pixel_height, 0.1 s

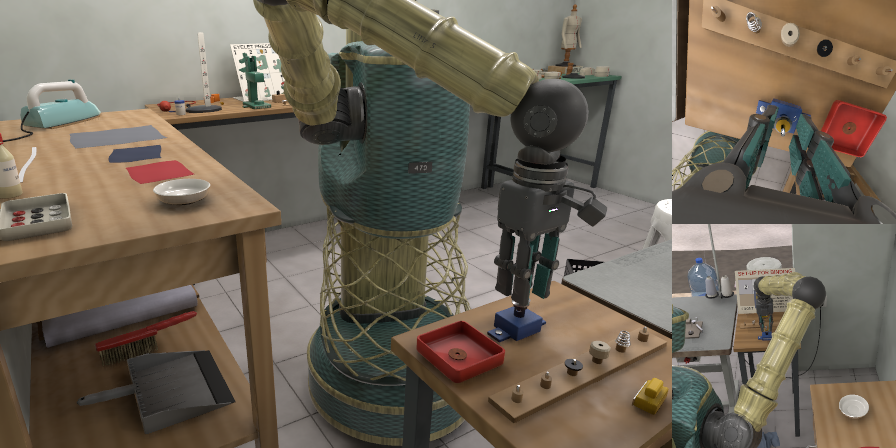R 257 343 618, 0 100 0, -88 0 -48, 28. Base. Camera 420, 0 38 93, 100 1 0

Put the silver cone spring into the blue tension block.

R539268102500500500500 B500500500
